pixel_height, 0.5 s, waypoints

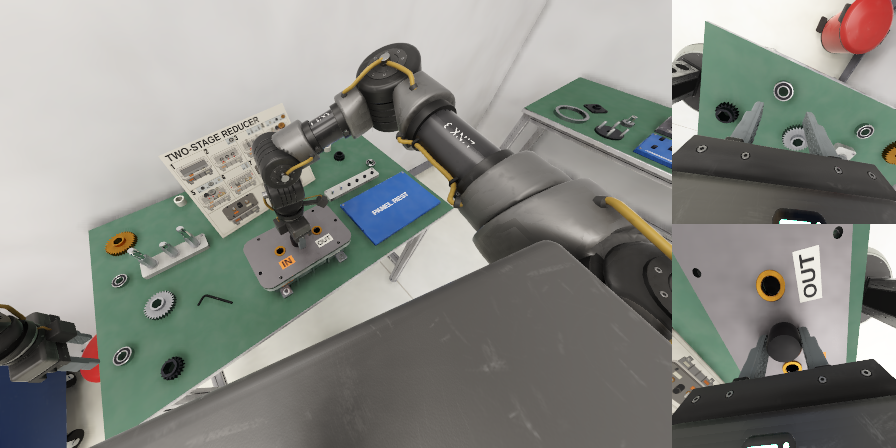R -112 565 339, 0 100 0, 58 0 -82, 42. L -543 558 49, 0 100 0, -70 0 71, 56. Base. Camera 670, 0 82 57, 100 0 0

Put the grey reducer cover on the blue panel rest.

R298232128500500500490 L085350113500500500500 B500500500
